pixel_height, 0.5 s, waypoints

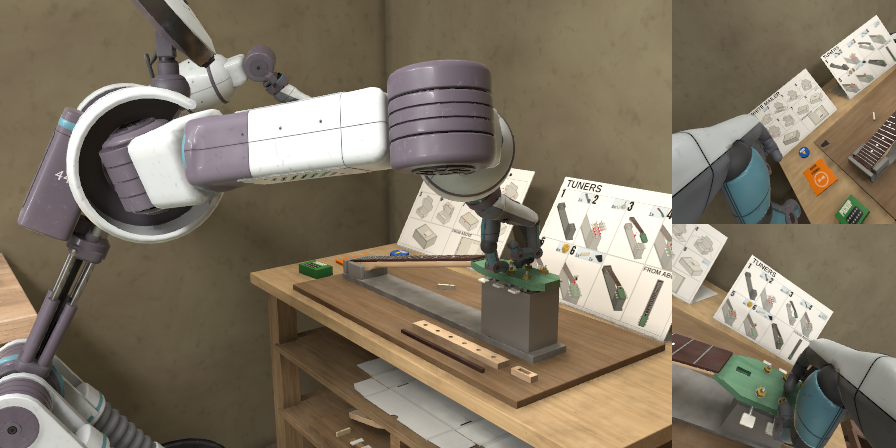R 320 396 1256, 7 100 2, 92 -7 40, 6, tips 24 40 134, 26 77 135, 9 54 92. L -82 215 1881, 1 100 0, -94 0 -35, 42, tips 22 -16 147, 21 -101 148, 9 -55 93. Base. Camera 566, -1 23 97, 100 4 0

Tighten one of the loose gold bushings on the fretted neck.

R512271169500497500494t500505499i500494500m499501501 L308144351t499499500i500500500m500500499 B500500500
